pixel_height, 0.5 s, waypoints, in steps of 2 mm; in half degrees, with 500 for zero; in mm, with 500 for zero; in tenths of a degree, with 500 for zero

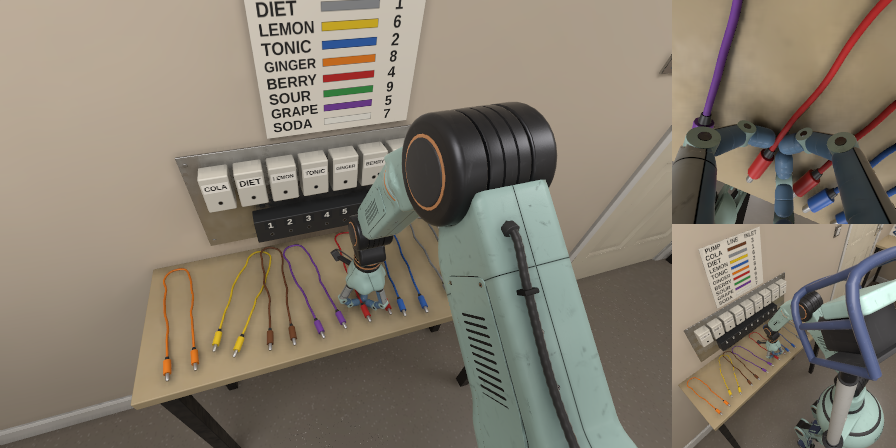R 70 695 437, 1 100 -2, 93 0 36, 8, tips 0 -18 133, 2 2 133, -13 7 133. Base. Camera 1515, 0 69 72, 100 0 0

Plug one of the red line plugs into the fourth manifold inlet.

R363299414500500500498t500519489i482489481m521487484
